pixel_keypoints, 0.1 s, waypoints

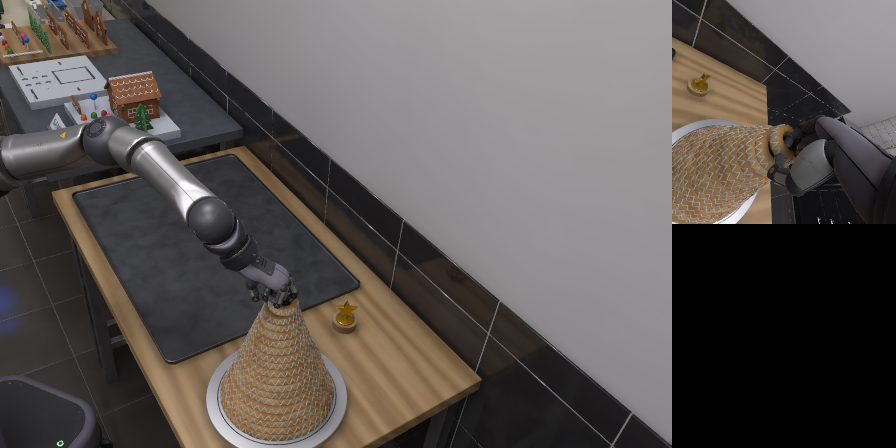R -113 141 1078, -9 80 59, 99 13 -3, 3, tips 15 30 90, 15 54 91, 6 38 53, -9 36 47. Base. Camera 1022, 9 -80 -60

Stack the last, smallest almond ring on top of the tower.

R434541504427619504437621504t500504498i501495498m500500500r500500500 B500500500
